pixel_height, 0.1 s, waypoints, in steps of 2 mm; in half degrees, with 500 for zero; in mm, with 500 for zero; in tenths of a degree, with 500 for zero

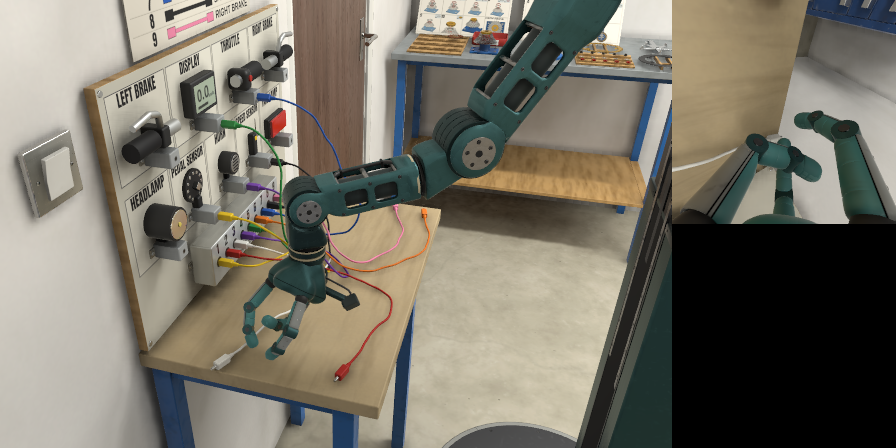R -110 646 738, -43 76 -49, -51 -65 -57, 34, tips 0 30 107, 20 12 152, -21 12 152. Base. Camera 1511, 0 50 87, 100 0 0

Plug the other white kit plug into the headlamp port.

R268344433500500500499t500500500i499500500m500500500 B571500500
